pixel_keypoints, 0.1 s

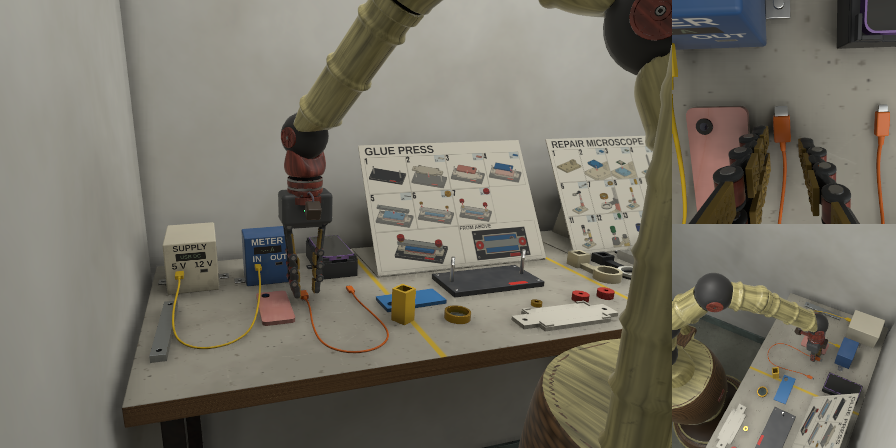R -58 112 911, -1 96 30, 96 -7 26, 26. Camera 1235, 0 -96 -28

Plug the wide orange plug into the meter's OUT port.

R468505507457597505481592505
